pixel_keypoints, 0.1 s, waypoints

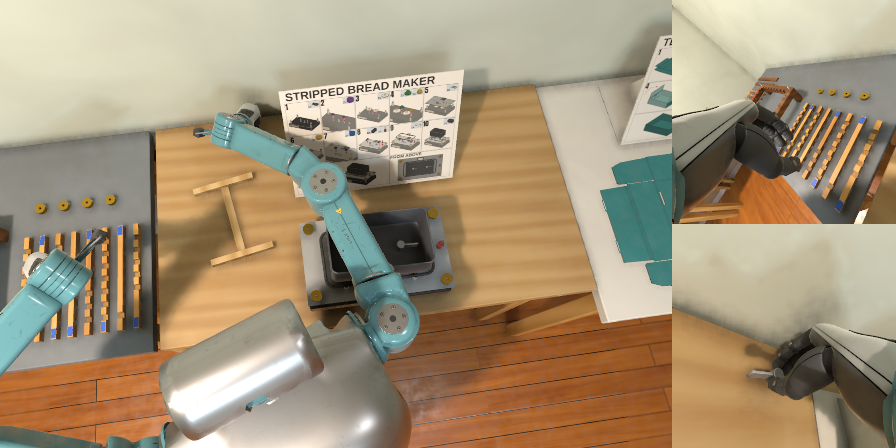R -229 -247 1314, 0 32 95, 29 -91 30, 13, tips 15 30 124, 24 58 125, 7 58 125. L -522 102 953, 1 31 95, 96 26 -9, 26, tips 15 -26 124, 25 -67 125, 6 -67 125. Base. Camera 1195, 0 -32 -95

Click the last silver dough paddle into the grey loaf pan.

R407326500414367502416357498t501519494i498491497m499494497 L199554501244580501226571501i500500500m500500500 B500500500
